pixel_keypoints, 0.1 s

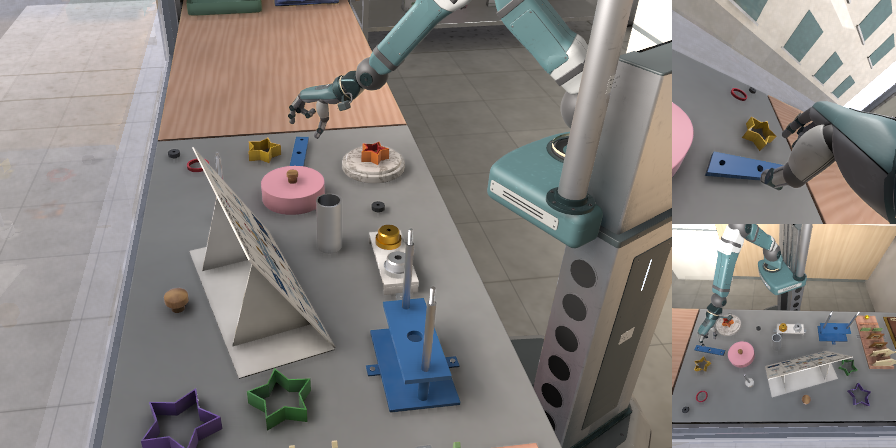R -78 -246 1710, -29 74 61, -83 -51 22, 39, tips 15 9 124, 15 84 125, 7 44 74. Base. Camera 873, -1 -82 -57

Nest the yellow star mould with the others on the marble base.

R456295504457361509439349506t500500500i500500500m500500499 B500500500
